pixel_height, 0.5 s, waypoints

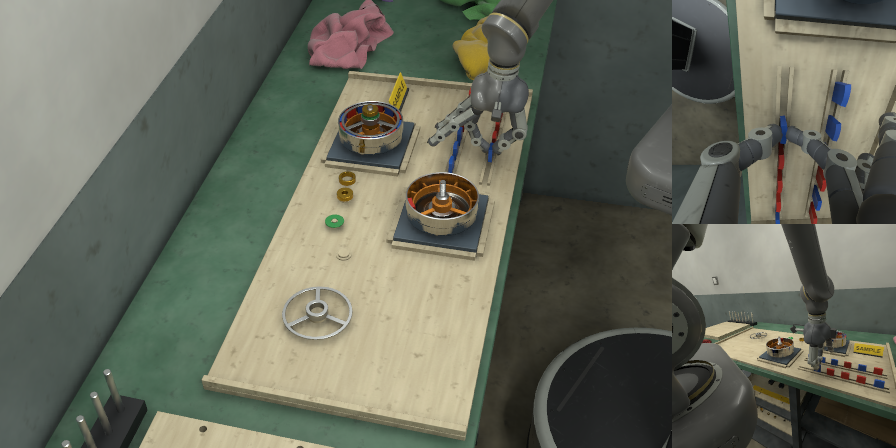R 262 1117 1464, -6 100 2, -96 -6 26, 2, tips 0 -14 175, 30 118 162, 0 12 177, -30 113 167. Camera 1174, -4 67 74, 100 6 0

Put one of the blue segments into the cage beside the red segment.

R474128128500500500498t500522489i500485510m500466480r500495503
